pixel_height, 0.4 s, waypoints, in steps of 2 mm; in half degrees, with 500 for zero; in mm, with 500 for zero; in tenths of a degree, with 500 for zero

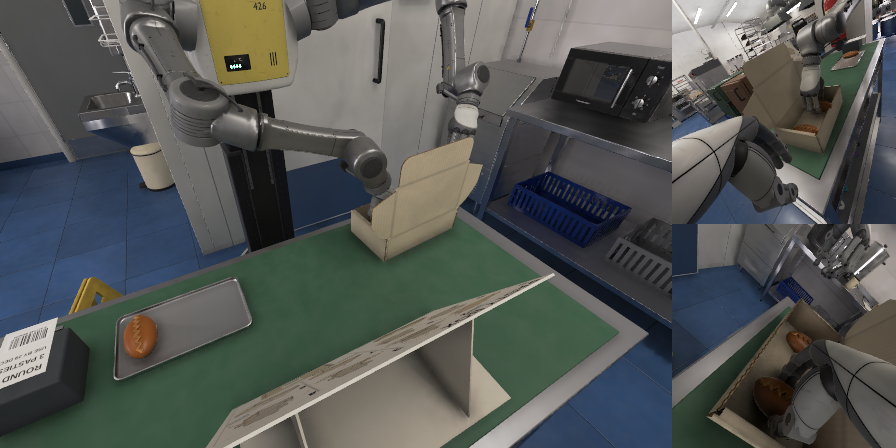R 120 522 639, -10 98 -16, 84 17 51, 46, tips 13 19 134, 25 80 135, 6 83 135, -11 76 131. L 335 422 868, -19 98 -6, 13 8 99, 29, tips 15 -28 134, 25 -73 136, 6 -73 136, -11 -74 131. Base. Camera 1420, -1 62 78, 100 2 0

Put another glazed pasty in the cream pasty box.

R383228448500500500499t500500500i500501500m500500500r500499500 L447154499500500500501t500500500i500500500m500501500r500500500 B500500500
